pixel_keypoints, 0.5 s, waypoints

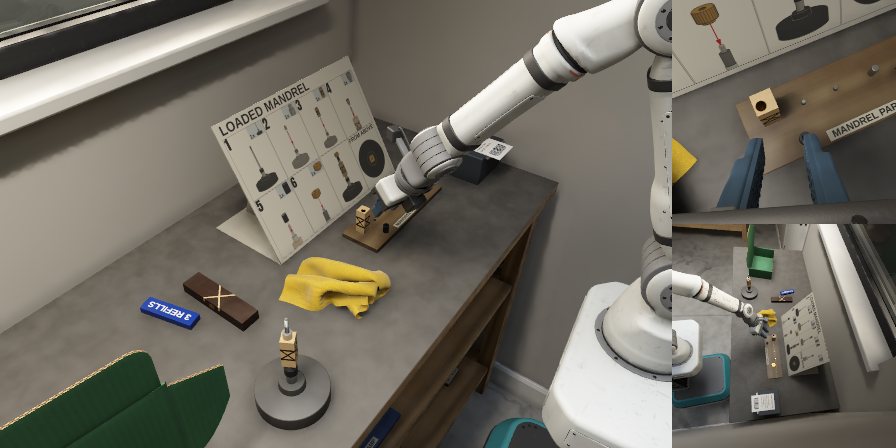R 99 -34 1069, -29 37 88, 83 -36 42, 30. Camera 752, 0 -77 -63

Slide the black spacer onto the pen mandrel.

R575432524541474525562463523
